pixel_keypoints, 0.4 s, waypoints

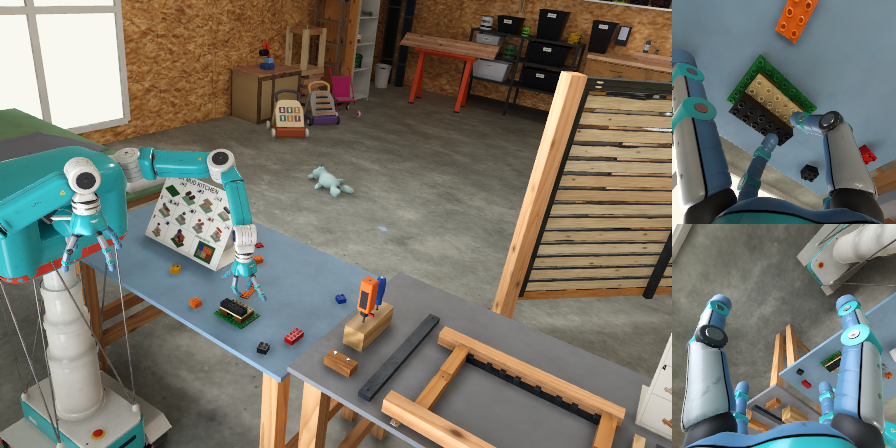R -596 78 1273, -10 89 45, 54 -34 77, 126, tips 0 -73 123, 72 0 123, 0 72 123, -72 0 123. L -315 225 1765, -10 89 45, 58 -31 75, 23, tips 0 18 123, 96 0 109, 0 -18 123, -95 0 110. Base. Camera 1129, 10 -89 -45

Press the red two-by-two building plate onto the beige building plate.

R252481500 L427516575431556573420563572t500500500i500500500m500500499r498500498 B500500500
